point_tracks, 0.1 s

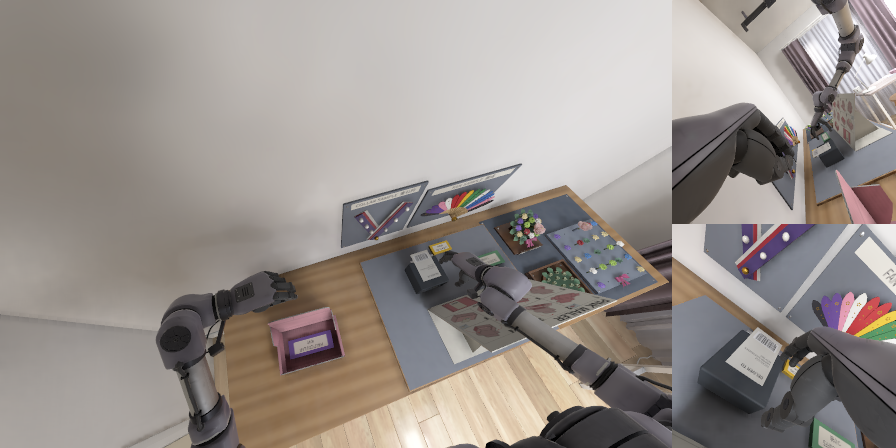R 418 175 815, 0 49 87, -31 -83 47, 75, tips 15 2 125, 25 92 126, 5 92 125, -11 40 66, -27 38 59. L -116 184 572, 58 21 78, -72 58 38, 0, tips 15 -43 122, 21 -53 126, 5 -49 125, -12 -41 60, -27 -39 55. Base. Camera 1722, 0 -49 -87
0: (466.5, 259.5, 0.711)
1: (457.2, 283.4, 0.793)
2: (442.7, 259.2, 0.838)
3: (0.015, 0.002, 0.125)
4: (0.025, 0.092, 0.126)
5: (0.005, 0.092, 0.125)
6: (-0.011, 0.040, 0.066)
7: (-0.027, 0.038, 0.059)
10: (247.6, 297.2, 0.478)
11: (286.9, 296.8, 0.576)
12: (292.0, 293.3, 0.568)
13: (0.015, -0.043, 0.122)
14: (0.021, -0.053, 0.126)
15: (0.005, -0.049, 0.125)
16: (-0.012, -0.041, 0.060)
17: (-0.027, -0.039, 0.055)
base: (0.000, 0.000, 0.000)

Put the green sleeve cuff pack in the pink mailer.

0: (466.3, 259.8, 0.711)
1: (456.9, 283.8, 0.793)
2: (442.5, 259.5, 0.837)
3: (0.015, 0.003, 0.125)
4: (0.024, 0.092, 0.126)
10: (247.3, 297.5, 0.478)
11: (286.6, 297.1, 0.576)
12: (291.7, 293.5, 0.568)
13: (0.014, -0.044, 0.123)
14: (0.021, -0.050, 0.125)
15: (0.005, -0.048, 0.124)
16: (-0.011, -0.041, 0.060)
17: (-0.027, -0.038, 0.054)
base: (0.009, -0.042, 0.000)
